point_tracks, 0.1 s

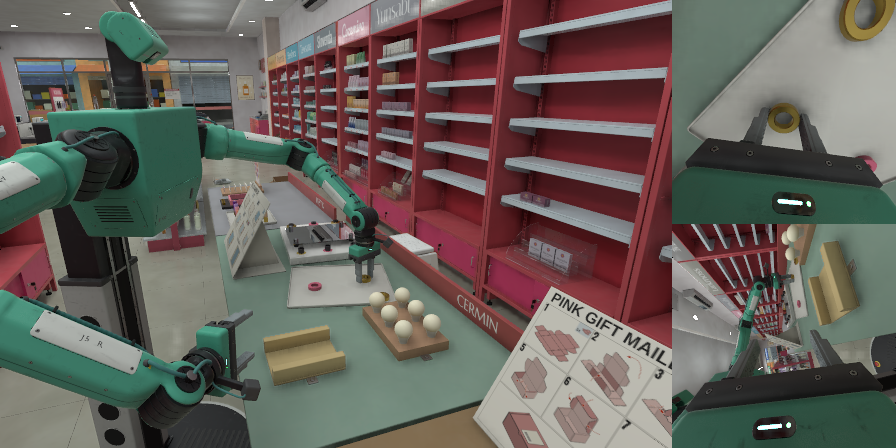R -171 213 773, 30 -14 94, 1 99 14, 74. L 99 182 1396, 2 95 31, -73 22 -64, 45. Base. Camera 618, -2 -95 -30
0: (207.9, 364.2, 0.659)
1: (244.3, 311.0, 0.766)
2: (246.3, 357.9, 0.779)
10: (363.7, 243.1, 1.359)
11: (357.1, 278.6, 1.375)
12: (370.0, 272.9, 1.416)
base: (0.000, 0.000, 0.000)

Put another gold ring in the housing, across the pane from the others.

0: (208.1, 364.3, 0.659)
1: (244.4, 311.1, 0.766)
2: (246.4, 357.9, 0.779)
10: (363.8, 241.9, 1.358)
11: (358.2, 277.0, 1.377)
12: (369.1, 272.2, 1.412)
